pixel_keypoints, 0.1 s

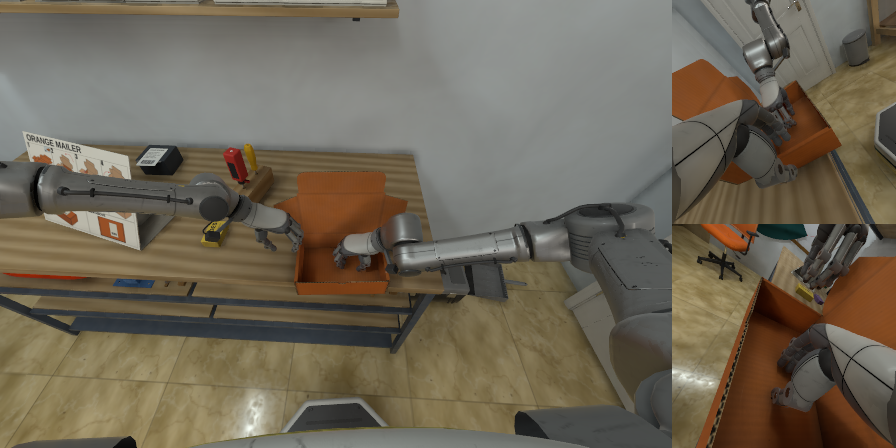R 45 127 786, -5 62 78, -95 -27 16, 33, tips 15 26 134, 25 76 135, 6 76 135, -12 76 131. L -143 62 701, 9 63 77, -99 12 2, 41, tips 14 -25 134, 26 -80 136, 6 -84 138, -11 -78 132. Base. Head -3 50. Camera 1503, 0 -64 -77

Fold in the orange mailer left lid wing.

R519533514524570512505560513t498491501m500500500 L421465492422514489448509490t499506500i499497500m500499498r500493500 E499500
